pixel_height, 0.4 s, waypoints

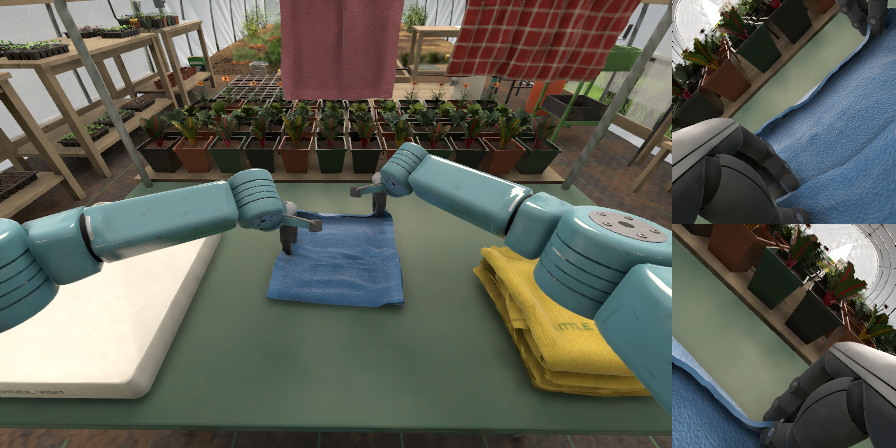R 104 424 558, -1 99 11, 0 -11 99, 0, tips 15 36 125, 21 50 125, 4 48 124. L -100 430 444, 0 100 1, 0 1 -100, 16, tips 15 -31 125, 21 -63 125, 4 -62 125. Base. Head 0 40. Camera 450, 0 64 77, 100 0 0

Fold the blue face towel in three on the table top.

R377209026t504535483i497477488m501492495 L288245019500500500485t501491499i500506500m500508500
